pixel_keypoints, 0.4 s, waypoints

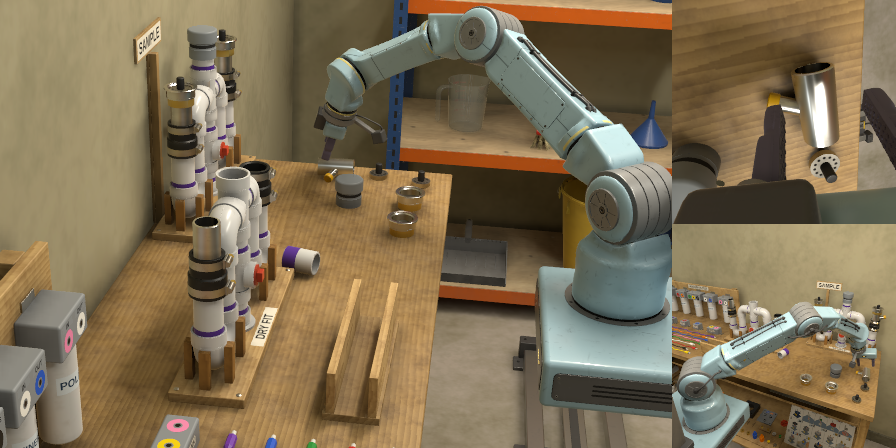R -19 -146 2297, -26 75 61, 10 -60 79, 54. Base. Camera 903, 3 -91 -42

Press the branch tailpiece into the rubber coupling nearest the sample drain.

R503325503486411503490381503 B500500500
